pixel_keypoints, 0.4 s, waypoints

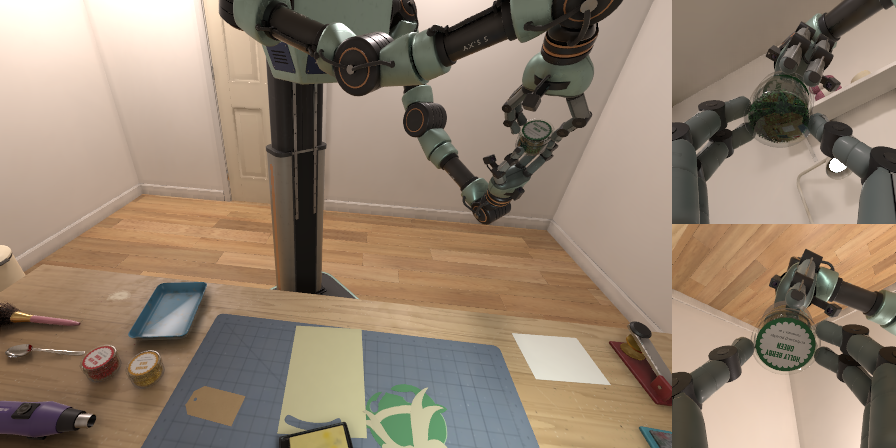R 364 -172 558, 29 47 83, -72 -47 52, 48, tips 0 -33 145, 12 33 146, -12 32 146. L 373 -146 596, -12 -45 -89, -91 41 -8, 41, tips 0 27 144, 12 -33 146, -12 -30 146. Camera 542, 4 -86 -51

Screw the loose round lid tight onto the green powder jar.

R729263506718364512690347498t500515497i500487498m500488498 L669436498681392499702377497t500471488i500527492m500527491
